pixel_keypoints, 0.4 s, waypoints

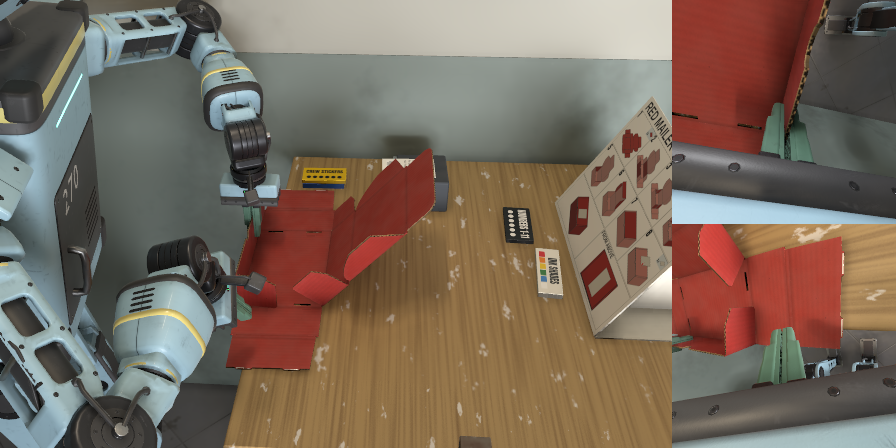R -152 145 1227, 32 43 85, 9 87 -48, 0. L -166 11 1512, 1 81 59, -100 -3 7, 3. Base. Camera 917, -1 -82 -58

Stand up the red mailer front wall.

R344661476386672480387694479 L413434501414507501422508501 B500500500
